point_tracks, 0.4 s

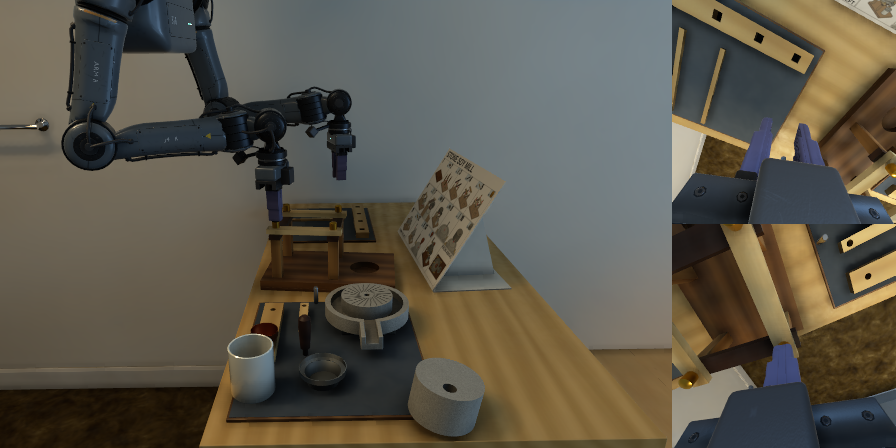R -141 -20 1154, 2 95 32, -24 32 -92, 0. L 10 -146 1456, 1 95 32, 29 30 -91, 28. Base. Camera 528, -1 -95 -32
0: (271.3, 163.7, 1.116)
1: (276.0, 213.0, 1.163)
2: (273.0, 215.6, 1.145)
10: (338.2, 132.6, 1.418)
11: (340.7, 175.4, 1.434)
12: (336.0, 171.9, 1.478)
base: (0.000, 0.000, 0.000)

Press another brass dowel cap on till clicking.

0: (271.1, 166.9, 1.119)
1: (275.1, 216.1, 1.166)
2: (272.1, 218.7, 1.148)
10: (337.8, 132.8, 1.419)
11: (340.3, 175.5, 1.435)
12: (335.5, 172.0, 1.479)
